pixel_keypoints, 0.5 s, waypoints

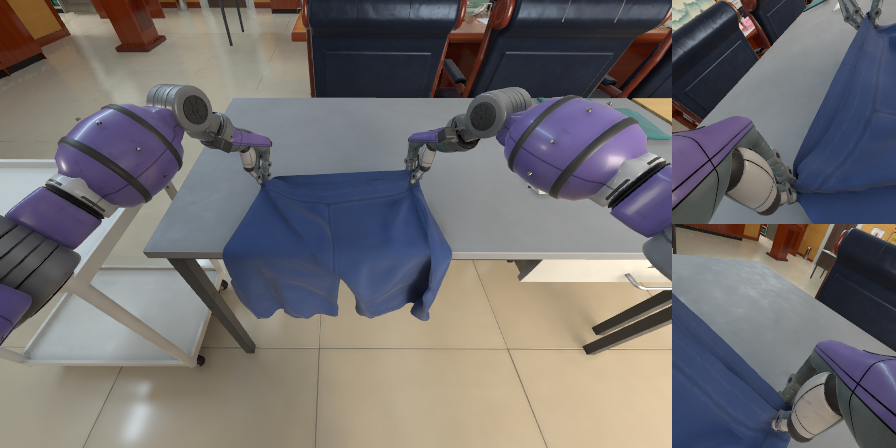R 171 -109 613, -16 70 70, -35 -70 62, 0, tips 14 38 124, 22 49 125, 3 48 126, -12 47 122. L -169 -107 613, 0 67 74, -58 60 -54, 0, tips 15 -41 124, 22 -51 126, 5 -49 126, -12 -47 122. Base. Head 0 49. Camera 1205, 0 -66 -75

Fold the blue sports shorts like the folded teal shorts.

R595355503577434499571424506t508544473i495473485m502485491r500501500 L412356501422433501428426501t506457474i496529484m501514492r500500500
